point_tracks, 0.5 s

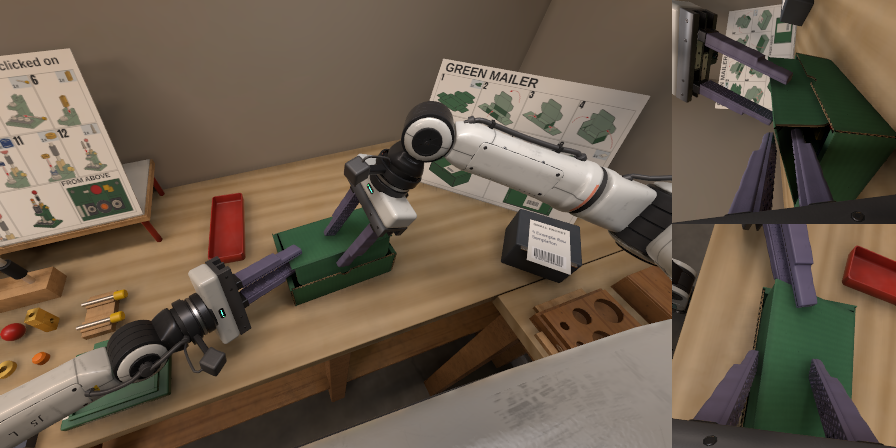R 4 39 538, -44 61 66, -36 -79 49, 58. L -77 63 529, 72 -41 56, 9 86 51, 19. Base. Head -17 51. Camera 553, 0 -63 -77
0: (370.6, 202.0, 0.458)
1: (345.2, 262.0, 0.519)
2: (330.0, 227.4, 0.557)
10: (233.2, 293.0, 0.462)
11: (295.0, 265.5, 0.538)
12: (291.5, 248.9, 0.519)
base: (0.000, 0.000, 0.000)
head: (-0.293, 0.886)

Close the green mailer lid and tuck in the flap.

0: (360.8, 184.6, 0.477)
1: (344.6, 254.1, 0.510)
2: (329.3, 228.1, 0.564)
10: (207.1, 308.5, 0.437)
11: (275.7, 277.3, 0.514)
12: (271.3, 260.4, 0.494)
head: (-0.294, 0.886)
